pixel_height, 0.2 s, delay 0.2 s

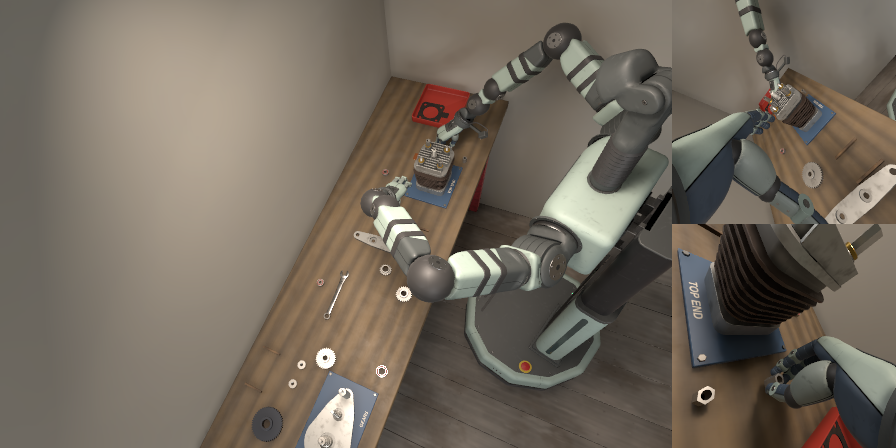R 149 1351 955, 0 100 -1, -99 0 -14, 7, tips 12 28 105, 18 49 106, 3 46 105, -11 42 102. L -27 1144 626, 0 100 1, -44 1 -90, 81, tips 12 29 92, 18 -108 92, 3 -108 93, -11 -109 90. Base. Camera 1393, -16 88 45, 98 18 0

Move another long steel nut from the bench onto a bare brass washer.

R446133126501513499493t502510497i499493497m500498499r500501500 L398205249t500499501i500500500m500500500r500500500 B500500500
